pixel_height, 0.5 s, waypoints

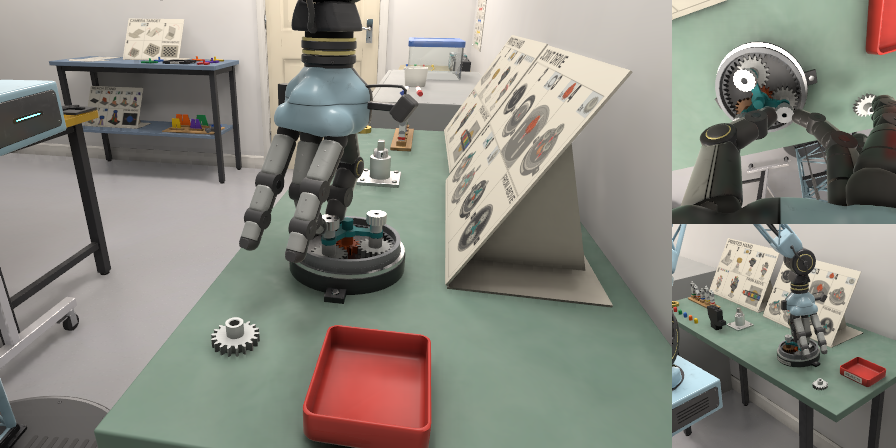R -9 228 552, -1 100 -1, -48 -1 -88, 18, tips 0 -21 174, 30 115 164, 0 20 177, -30 113 167. Camera 313, 0 40 92, 100 -1 0

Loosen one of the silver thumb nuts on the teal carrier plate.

R327211088502407501485t500528486i500485510m500455474r500488507
